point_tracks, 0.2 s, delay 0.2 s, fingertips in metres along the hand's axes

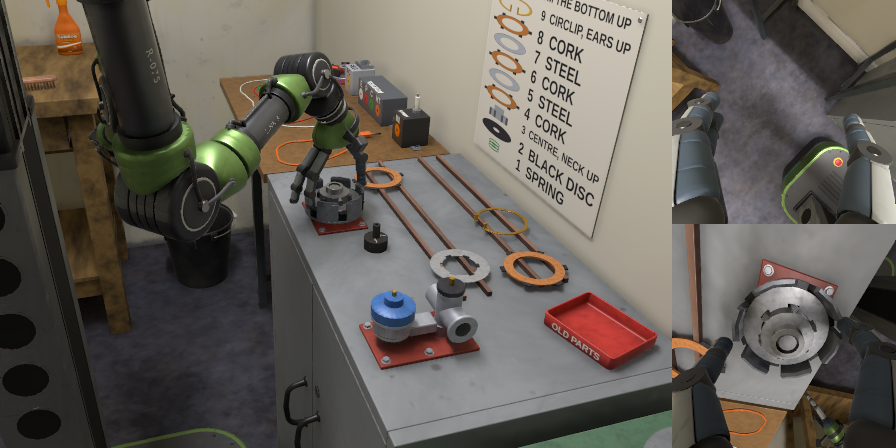R -2 -66 1196, -2 87 50, -78 30 -56, 122, tips 0 -66 146, 12 63 147, -12 83 141. L -395 -48 1587, 21 56 80, 83 34 -45, 126, tips 0 75 145, 12 -74 147, -12 -74 147. Base. Camera 1500, 2 -86 -50
0: (335.1, 126.2, 1.137)
1: (362.6, 177.4, 1.236)
2: (302.7, 198.0, 1.157)
3 thumb: (0.000, -0.066, 0.146)
4 index: (0.012, 0.063, 0.147)
5 middle: (-0.012, 0.083, 0.141)
10: (153.1, 173.0, 1.491)
11: (196.0, 213.2, 1.554)
12: (153.2, 193.9, 1.620)
13 thumb: (0.000, 0.075, 0.145)
14 index: (0.012, -0.074, 0.147)
15 middle: (-0.012, -0.074, 0.147)
base: (0.000, 0.000, 0.000)

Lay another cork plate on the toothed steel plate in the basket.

0: (334.5, 126.0, 1.136)
1: (362.9, 177.0, 1.236)
2: (301.3, 198.1, 1.155)
3 thumb: (0.000, -0.067, 0.146)
4 index: (0.012, 0.068, 0.147)
5 middle: (-0.012, 0.090, 0.138)
10: (152.7, 173.0, 1.490)
11: (195.7, 213.2, 1.554)
12: (152.9, 193.9, 1.619)
